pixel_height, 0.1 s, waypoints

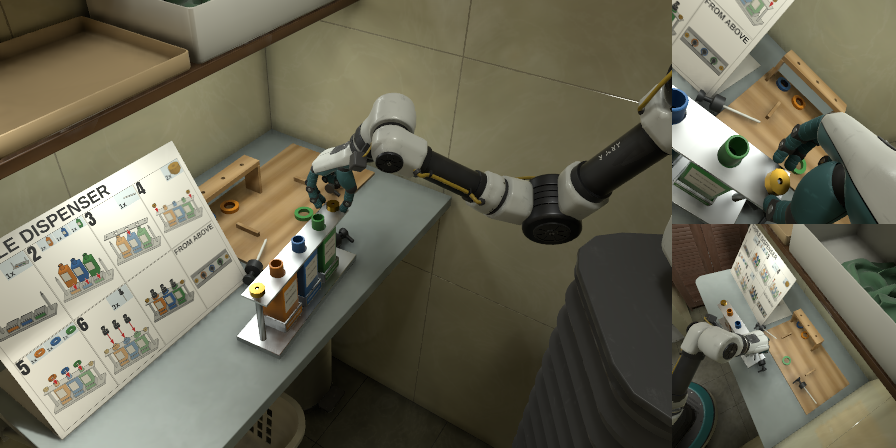R -8 668 882, 0 100 0, -91 -1 42, 33, tips 15 23 124, 24 71 125, 7 71 125, -10 40 66, -21 39 59. Base. Camera 808, 0 63 77, 100 0 0

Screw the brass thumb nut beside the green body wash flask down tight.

R331202139500501500495t500504500i500495500m500495500r500500499l500500499 B500500500
